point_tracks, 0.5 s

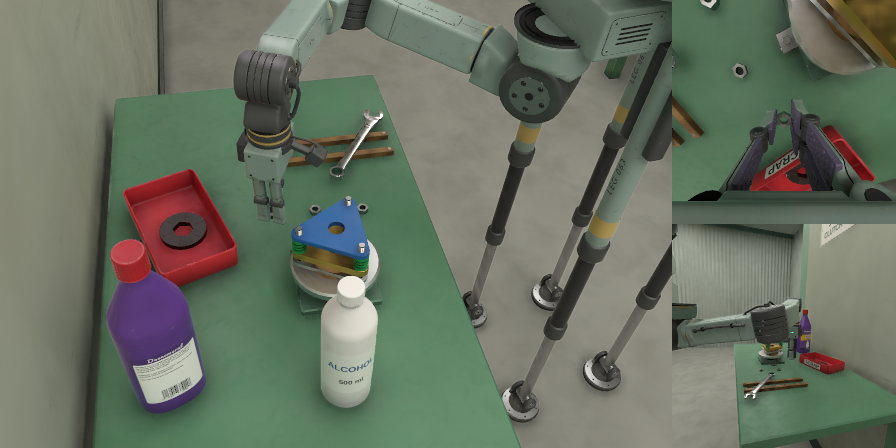R -100 -28 1055, -2 68 73, -24 71 -67, 17. Base. Camera 816, 2 -68 -73
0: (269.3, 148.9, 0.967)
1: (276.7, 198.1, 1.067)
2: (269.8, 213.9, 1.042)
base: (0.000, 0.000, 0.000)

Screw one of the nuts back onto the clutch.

0: (279.7, 118.4, 0.865)
1: (276.7, 178.5, 0.961)
2: (290.0, 190.4, 0.944)
